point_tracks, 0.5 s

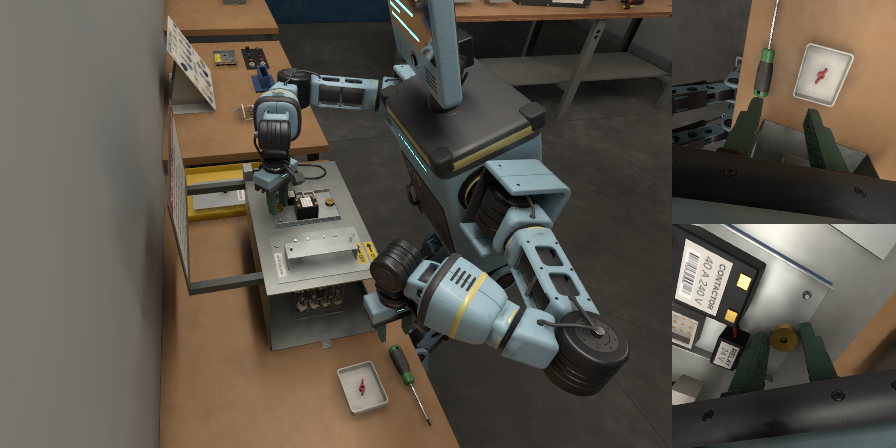R -151 -48 1149, -5 75 66, -56 53 -64, 32. L 119 221 912, 7 72 69, -94 27 -19, 42. Base. Camera 1715, 6 -75 -66
0: (275.2, 166.2, 1.069)
1: (283.3, 199.7, 1.166)
2: (270.3, 209.8, 1.132)
10: (394.0, 294.8, 0.829)
11: (379.0, 334.9, 0.906)
12: (406.6, 325.4, 0.917)
base: (0.000, 0.000, 0.000)

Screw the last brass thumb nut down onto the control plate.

0: (275.1, 166.1, 1.070)
1: (272.7, 199.0, 1.165)
2: (281.1, 210.4, 1.132)
10: (393.9, 294.7, 0.829)
11: (379.1, 334.9, 0.906)
12: (406.6, 325.4, 0.917)
